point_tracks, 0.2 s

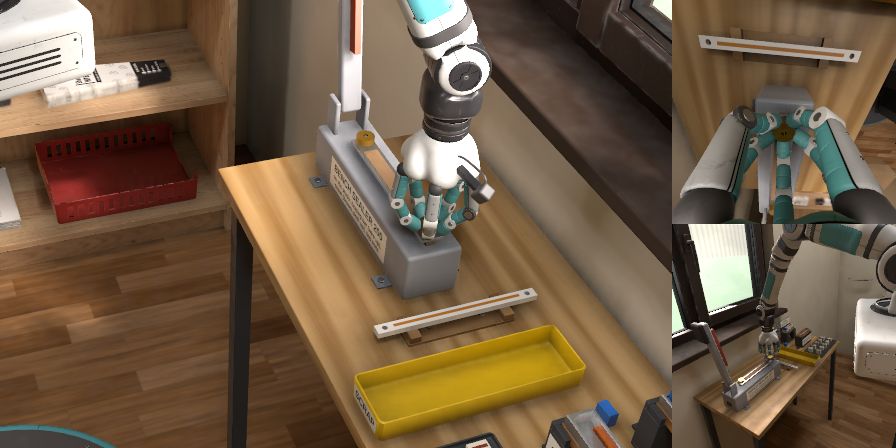R 126 -4 1505, -8 77 63, -89 -34 30, 21, tips 0 -19 145, 18 -7 146, 10 15 146, -12 15 146, -18 -5 145. Base. Camera 1051, 7 -77 -63
0: (441.0, 147.5, 1.430)
1: (442.7, 225.4, 1.499)
2: (414.8, 215.0, 1.512)
3: (0.000, -0.019, 0.145)
4: (0.018, -0.007, 0.146)
5: (0.010, 0.015, 0.146)
6: (-0.012, 0.015, 0.146)
7: (-0.018, -0.005, 0.145)
base: (0.000, 0.000, 0.000)

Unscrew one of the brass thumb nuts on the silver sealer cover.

0: (441.0, 146.5, 1.430)
1: (443.5, 220.9, 1.505)
2: (413.8, 217.8, 1.505)
3: (0.000, -0.020, 0.145)
4: (0.019, -0.007, 0.146)
5: (0.010, 0.016, 0.146)
6: (-0.012, 0.016, 0.146)
7: (-0.019, -0.005, 0.145)
